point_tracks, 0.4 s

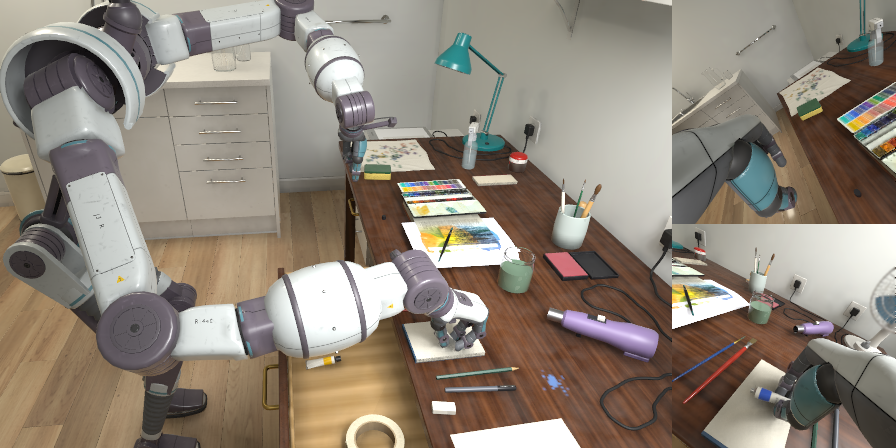R 239 236 1006, -3 76 65, 97 -13 19, 4, tips 22 43 154, 30 68 155, 6 67 153. L 52 -156 1431, 0 86 52, 14 51 -85, 21, tips 21 -29 153, 23 -87 155, 9 -54 93. Camera 863, 0 -86 -51
0: (462.5, 299.5, 0.928)
1: (445.5, 338.7, 1.003)
2: (456.3, 336.7, 1.008)
3: (0.022, 0.043, 0.154)
4: (0.030, 0.068, 0.155)
5: (0.006, 0.067, 0.153)
10: (353.5, 130.9, 1.369)
11: (353.9, 172.8, 1.414)
12: (351.5, 167.0, 1.448)
13: (0.021, -0.029, 0.153)
14: (0.023, -0.087, 0.155)
15: (0.009, -0.054, 0.093)

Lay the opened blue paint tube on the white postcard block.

0: (462.3, 300.6, 0.929)
1: (444.2, 339.7, 1.004)
2: (457.0, 337.4, 1.010)
3: (0.022, 0.040, 0.154)
4: (0.030, 0.071, 0.155)
5: (0.006, 0.070, 0.154)
10: (353.5, 130.8, 1.369)
11: (353.9, 172.8, 1.414)
12: (351.5, 167.0, 1.448)
14: (0.022, -0.087, 0.155)
15: (0.009, -0.055, 0.093)
